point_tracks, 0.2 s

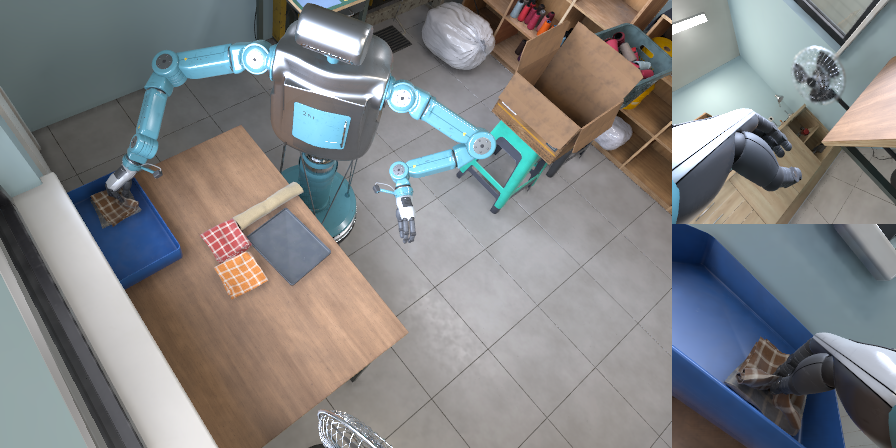R -729 -92 1621, -22 53 82, -77 41 -48, 0, tips 15 41 126, 22 53 127, 3 49 126. L 233 44 1614, 1 93 38, -23 -36 90, 28, tips 15 -25 125, 21 -68 125, 4 -68 125. Base. Camera 1505, 13 -48 -87
0: (116.2, 174.7, 1.523)
1: (124.5, 195.0, 1.626)
2: (118.7, 197.3, 1.617)
3: (0.015, 0.041, 0.126)
4: (0.022, 0.053, 0.127)
5: (0.003, 0.049, 0.126)
10: (404.8, 202.6, 1.569)
11: (400.9, 233.2, 1.636)
12: (405.9, 238.6, 1.593)
13: (0.015, -0.025, 0.125)
14: (0.021, -0.068, 0.125)
15: (0.004, -0.068, 0.125)
base: (0.000, 0.000, 0.000)

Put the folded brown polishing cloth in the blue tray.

0: (115.2, 175.1, 1.522)
1: (125.2, 194.8, 1.627)
2: (117.6, 197.8, 1.615)
3: (0.015, 0.034, 0.124)
4: (0.021, 0.063, 0.126)
5: (0.004, 0.062, 0.126)
10: (404.8, 202.6, 1.569)
11: (400.8, 233.1, 1.636)
12: (405.9, 238.6, 1.593)
base: (0.000, 0.000, 0.001)
